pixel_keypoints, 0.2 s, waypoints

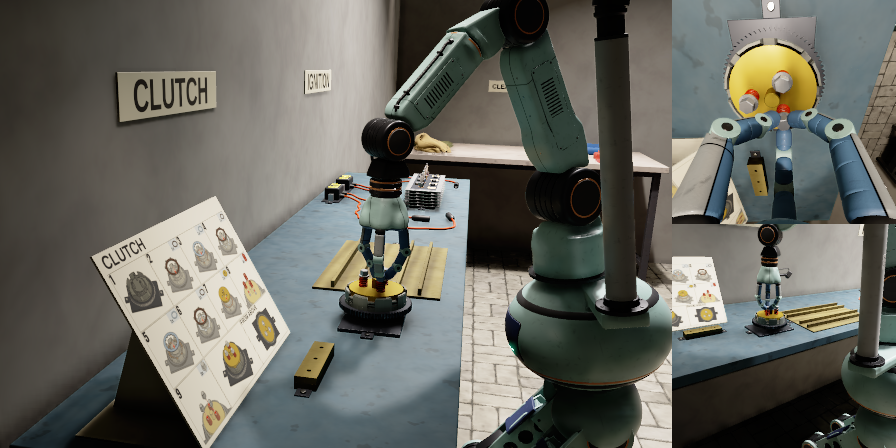R 87 92 1236, -3 97 24, 72 18 -67, 9, tips 0 -13 146, 11 6 146, -10 6 146. Base. Camera 476, 3 -97 -24

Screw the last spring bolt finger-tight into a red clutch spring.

R547478500543568499546573501t500511495i488493493m513492493 B500500500
